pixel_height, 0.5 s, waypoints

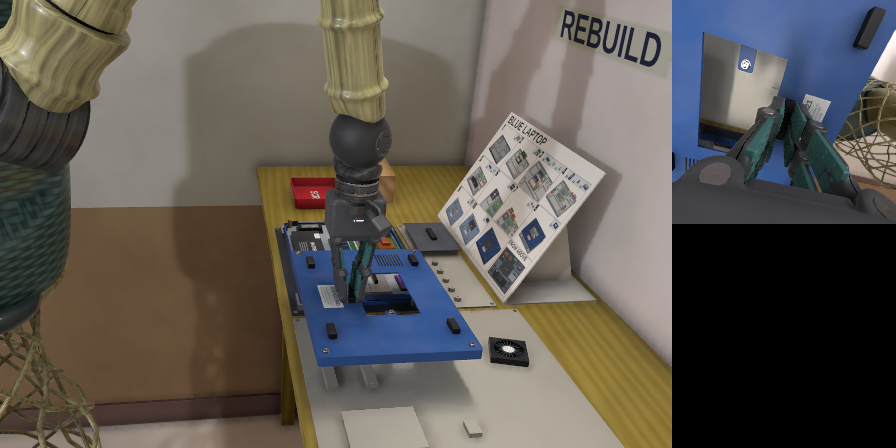R 46 499 908, -1 100 -1, -99 -1 -17, 12. Camera 607, 2 40 92, 100 -5 0

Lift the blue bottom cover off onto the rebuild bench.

R354336058498500500488
